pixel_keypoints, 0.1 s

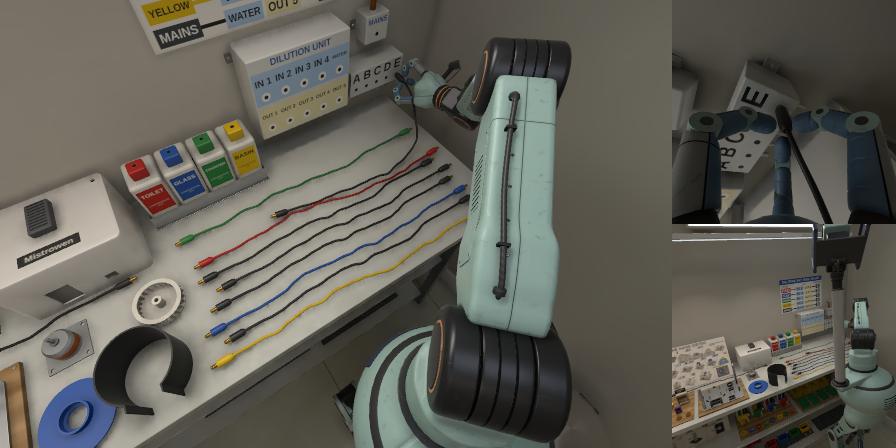R 192 -417 936, -53 -57 63, 13 67 73, 20, tips 0 -17 131, 16 9 132, -17 8 132. Base. Head -32 58. Camera 695, 0 -53 -85

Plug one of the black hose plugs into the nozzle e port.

R595314511567273492566297503t500498501i501500500m500501500 B500500500
